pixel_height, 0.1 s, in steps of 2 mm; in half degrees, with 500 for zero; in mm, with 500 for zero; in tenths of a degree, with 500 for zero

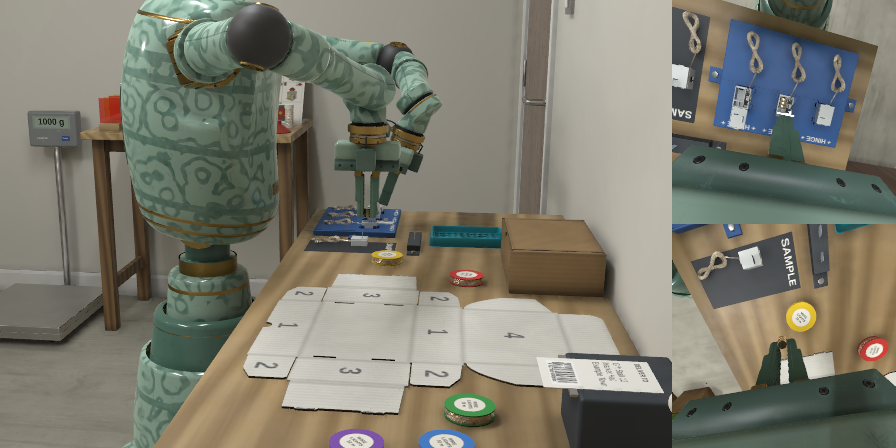R 54 335 1468, -1 100 0, 99 1 -13, 11. L 101 375 1749, -32 95 5, 14 -1 99, 0. Base. Camera 1252, 0 24 97, 100 0 0

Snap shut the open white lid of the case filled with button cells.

R366209458500500500497 L377198438498500485501 B500500500
